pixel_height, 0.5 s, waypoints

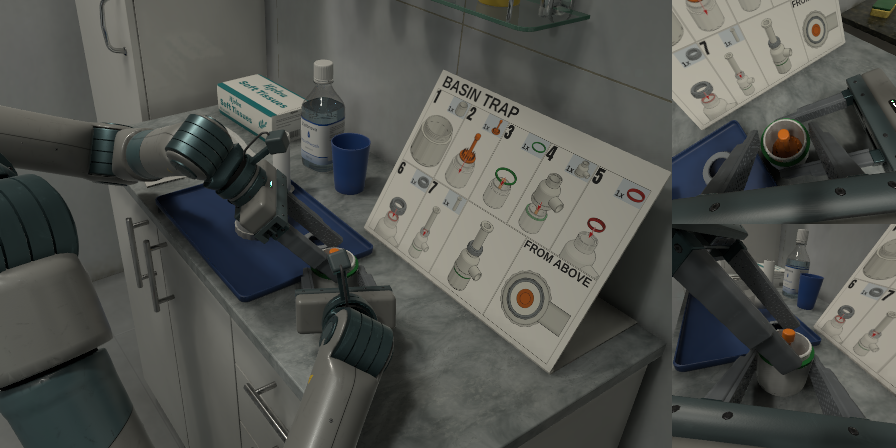R 9 630 831, -10 33 94, 99 0 10, 71. L 8 592 831, 71 71 5, 7 0 -100, 73. Base. Camera 660, 1 54 84, 100 -2 0

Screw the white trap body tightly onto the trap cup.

R333275029499500499490 L330244088499501499512 B500500500
